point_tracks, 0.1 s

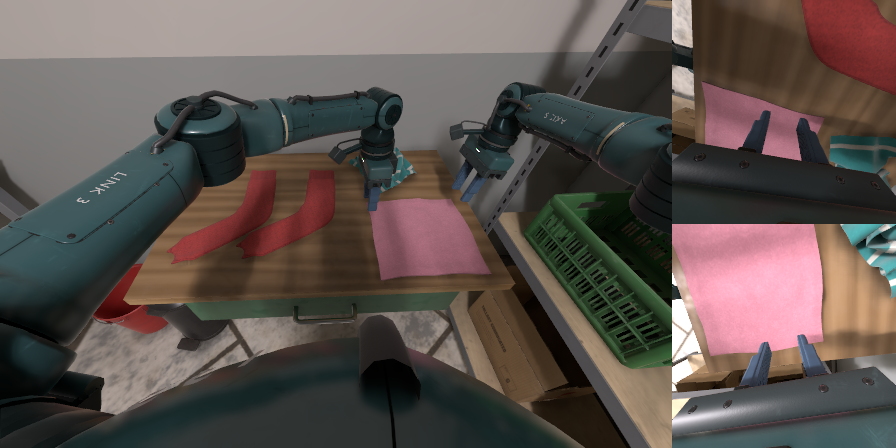R 308 -82 617, -17 70 69, -12 -71 69, 38. L 81 -58 599, 1 71 70, -11 -70 71, 38. Base. Camera 1294, 0 -68 -73
0: (490.4, 144.7, 0.534)
1: (466.7, 197.2, 0.597)
2: (455.8, 182.5, 0.637)
10: (374.5, 152.6, 0.515)
11: (366.8, 191.1, 0.619)
12: (371.9, 206.4, 0.578)
base: (0.000, 0.000, 0.000)

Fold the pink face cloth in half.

0: (490.3, 144.8, 0.534)
1: (466.6, 197.3, 0.597)
2: (455.7, 182.6, 0.637)
10: (374.6, 152.7, 0.515)
11: (366.9, 191.2, 0.620)
12: (372.0, 206.5, 0.579)
base: (0.047, 0.021, -0.042)
